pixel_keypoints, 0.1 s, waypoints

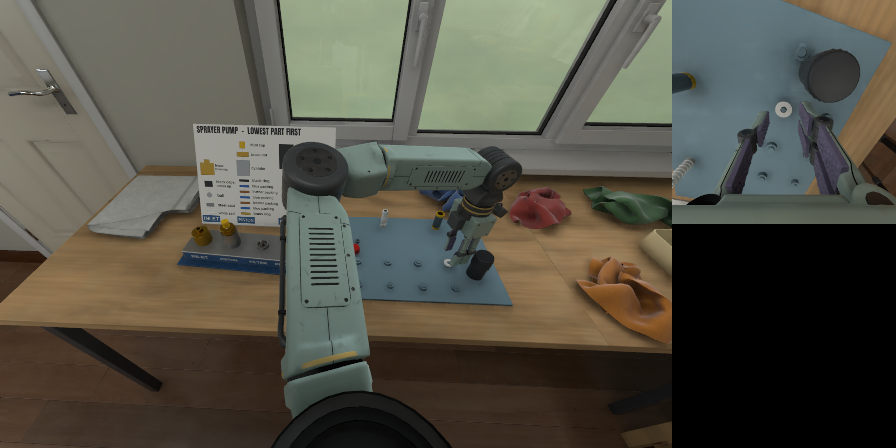R 307 72 682, 0 72 69, 23 67 -70, 38. Base. Camera 1319, 0 -72 -69

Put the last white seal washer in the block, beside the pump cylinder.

R631493509610531508622556508 B500500500
